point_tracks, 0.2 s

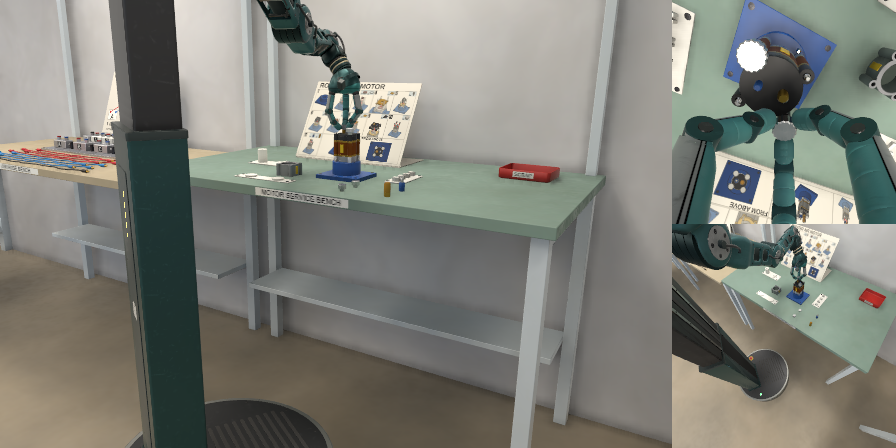R 25 -293 1692, 0 96 27, -80 -16 57, 18, tips 0 -17 151, 15 8 152, -15 9 152. Base. Camera 1166, 0 -96 -26
0: (343.6, 82.2, 1.660)
1: (348.5, 124.4, 1.681)
2: (338.2, 123.6, 1.703)
3: (0.000, -0.017, 0.151)
4: (0.015, 0.008, 0.152)
5: (-0.015, 0.009, 0.152)
base: (0.000, 0.000, 0.000)

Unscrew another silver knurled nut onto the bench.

0: (343.6, 82.2, 1.660)
1: (346.9, 124.0, 1.689)
2: (339.7, 123.9, 1.693)
3: (0.000, -0.011, 0.149)
4: (0.006, 0.003, 0.147)
5: (-0.006, 0.004, 0.147)
